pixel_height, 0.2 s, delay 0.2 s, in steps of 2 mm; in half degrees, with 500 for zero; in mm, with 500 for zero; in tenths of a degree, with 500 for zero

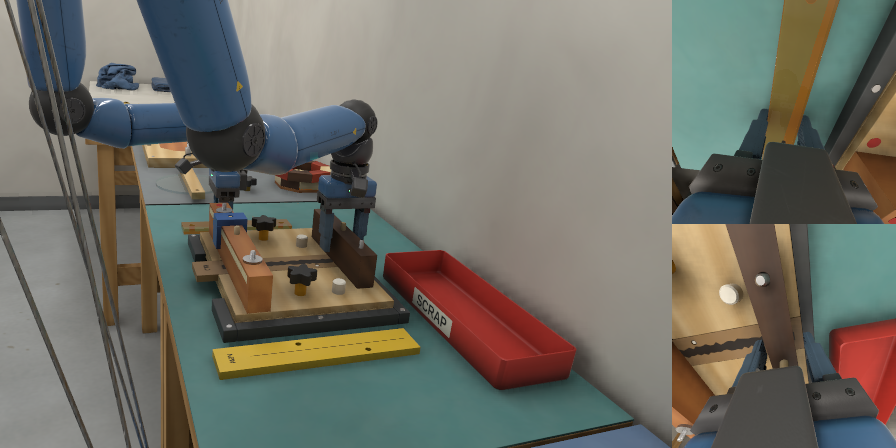R 49 388 1002, 0 100 -1, 93 0 36, 54. L -203 442 1189, 0 100 0, 35 0 -94, 43. Base. Camera 1326, 3 33 94, 100 -10 0

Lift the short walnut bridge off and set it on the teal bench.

R341242469500500500466 L221223442500500500517 B500500500
